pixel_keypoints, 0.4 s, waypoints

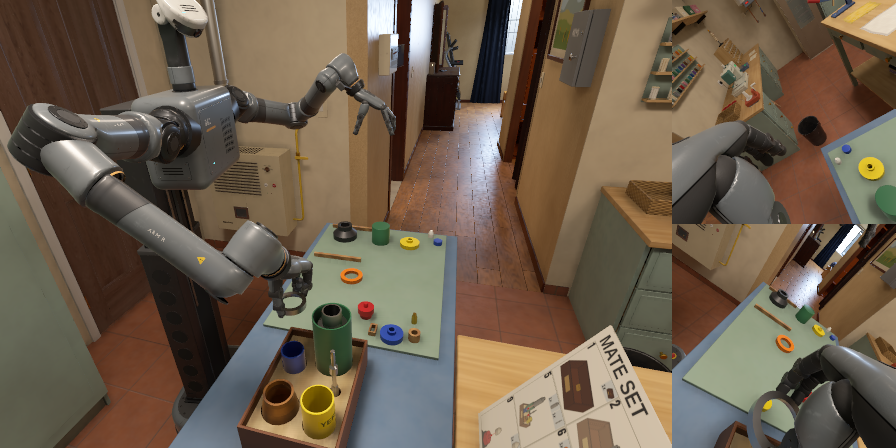R -95 159 771, 5 88 47, 43 -44 79, 56, tips 17 9 124, 27 81 125, 6 81 125, -13 41 58. L 126 -310 1213, 4 89 46, -99 -2 12, 96, tips 17 13 122, 29 -106 123, 6 -107 125, -18 -107 121. Base. Camera 663, -4 -89 -46

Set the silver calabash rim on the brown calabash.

R434578340435676352451642351t502522498i499489499m500489498r500500500 L537304499519360500554360500 B500500500
